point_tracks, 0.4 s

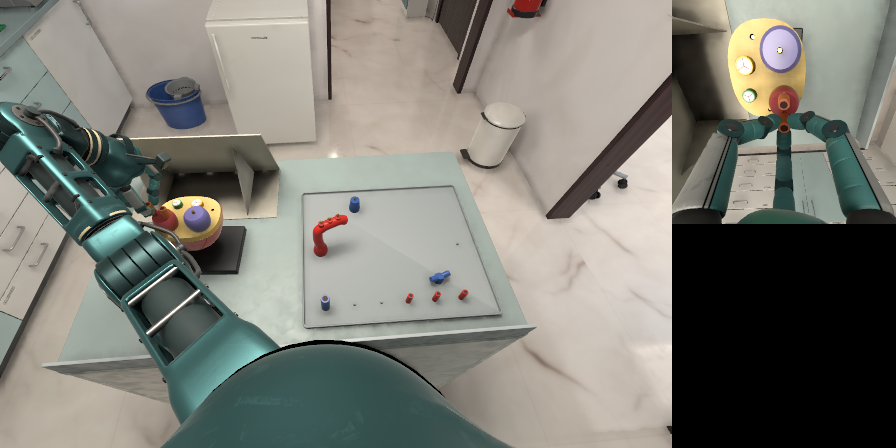R -389 -40 657, 3 58 82, -50 72 -49, 8, tips 0 -13 151, 12 7 152, -9 5 151. Base. Head -5 54. Camera 1602, 0 -58 -81
0: (110.8, 160.7, 0.559)
1: (151.2, 198.9, 0.664)
2: (140.4, 208.4, 0.650)
3: (0.000, -0.013, 0.151)
4: (0.012, 0.007, 0.152)
5: (-0.009, 0.005, 0.151)
base: (0.000, 0.000, 0.000)
head: (-0.086, 0.951)

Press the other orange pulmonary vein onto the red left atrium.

0: (112.6, 162.8, 0.563)
1: (152.7, 200.2, 0.669)
2: (141.6, 210.0, 0.654)
3: (0.001, 0.007, 0.139)
4: (-0.012, -0.010, 0.133)
5: (0.014, -0.009, 0.134)
head: (-0.083, 0.951)
